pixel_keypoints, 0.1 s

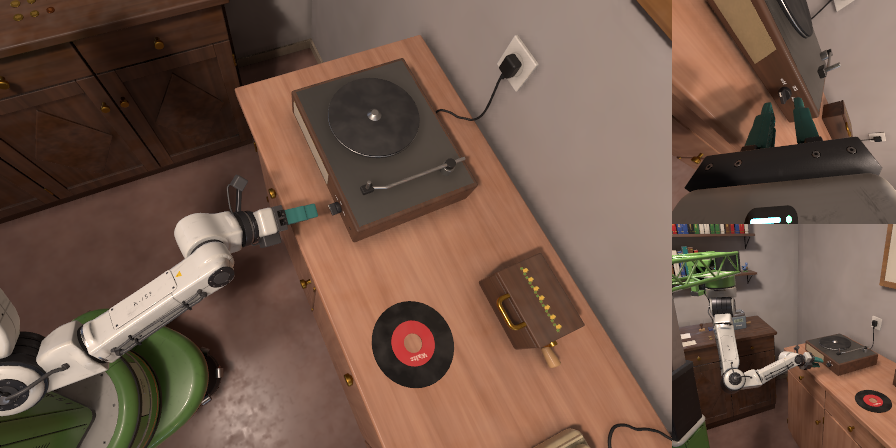R -62 -23 825, 81 -23 53, 52 -13 -85, 28. Camera 846, 7 -34 -94

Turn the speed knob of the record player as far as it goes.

R424502529472487520481482519
